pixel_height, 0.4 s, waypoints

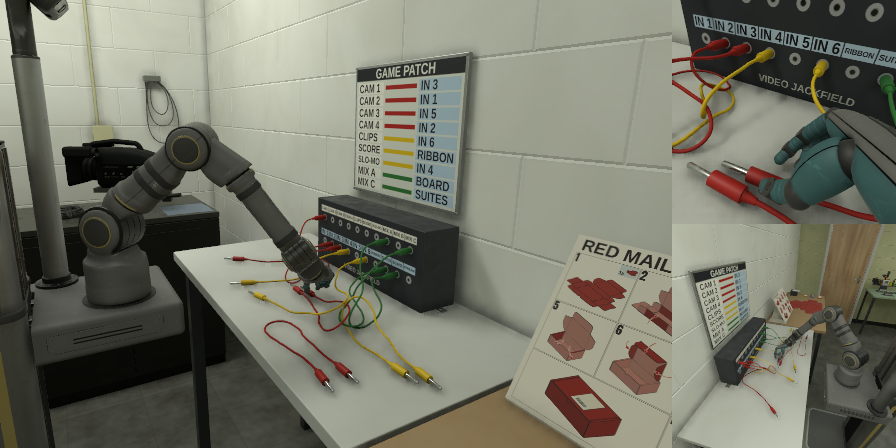R -54 439 1103, -33 79 51, 84 0 54, 9, tips 13 24 104, 13 55 105, 5 37 62. Base. Camera 459, 0 24 97, 100 -1 0

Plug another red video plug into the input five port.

R313290013500500500501t500499500i500497500m500500500 B500500500
